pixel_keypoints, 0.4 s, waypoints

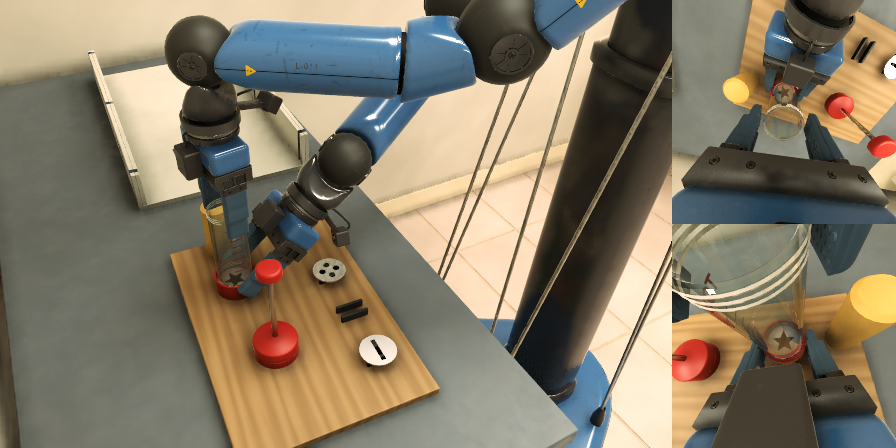R -138 71 856, -68 72 15, -46 -57 68, 59. L -147 -15 777, 0 76 64, 56 54 -63, 61. Base. Camera 642, 1 -76 -65

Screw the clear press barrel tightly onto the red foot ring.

R459483500414594505397550496 L378366500419487528360478473 B500500500
